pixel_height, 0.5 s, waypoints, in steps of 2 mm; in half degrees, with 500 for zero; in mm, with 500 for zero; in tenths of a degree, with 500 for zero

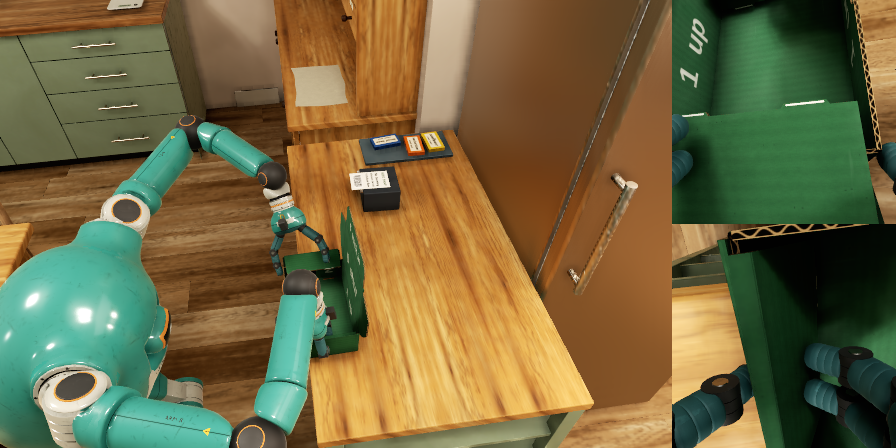R -55 1004 623, 15 98 10, -10 -8 99, 22, tips 0 -20 144, 12 19 146, -12 19 145. L -114 975 835, 29 76 -58, -95 29 -10, 110, tips 0 64 145, 12 -63 147, -12 -63 147. Base. Camera 1898, -2 71 71, 100 3 0

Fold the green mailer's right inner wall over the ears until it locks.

R328345437475499499480t500522491i500483494m500484494 L301264457500500505485t500500500i500500500m500518503 B500500500
